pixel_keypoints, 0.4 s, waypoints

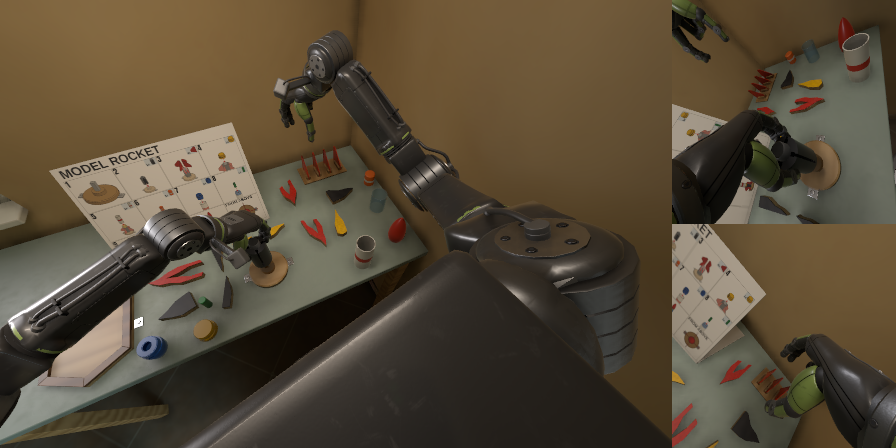R -94 -246 643, 0 54 84, -70 -60 39, 72, tips 15 4 124, 24 90 125, 6 91 125, -10 40 66, -21 39 60. L -194 54 603, -1 56 83, -45 74 -50, 43, tips 15 -14 124, 24 -73 126, 7 -72 126, -10 -43 56, -22 -41 51. Base. Camera 674, 0 -55 -83

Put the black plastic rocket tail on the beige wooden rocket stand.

R456287501t500500500i500500500r500500500l500500500 L405492512414545516425522504t501477496i499512498m500511497r500501500l500500500 B500500500
